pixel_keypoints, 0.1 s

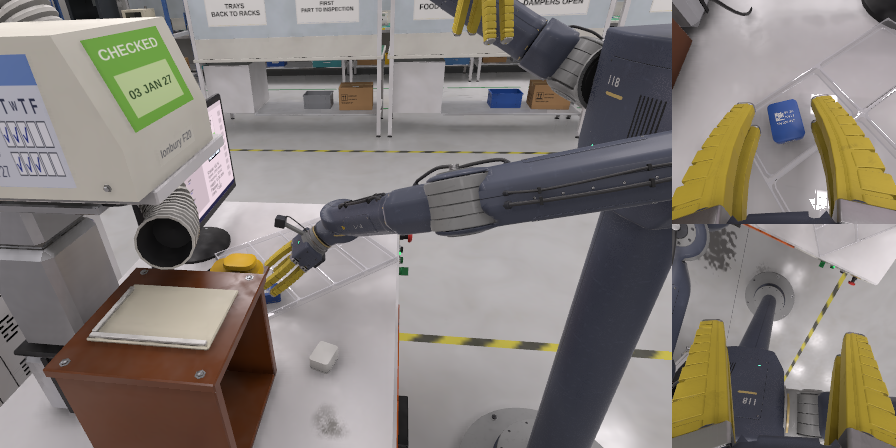R 261 -335 762, 4 86 50, -13 -49 86, 110. L -163 135 1031, -74 60 31, -5 -50 86, 59. Camera 691, -4 -86 -50

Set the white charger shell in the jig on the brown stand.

R651123500 L476527482440558479441590472
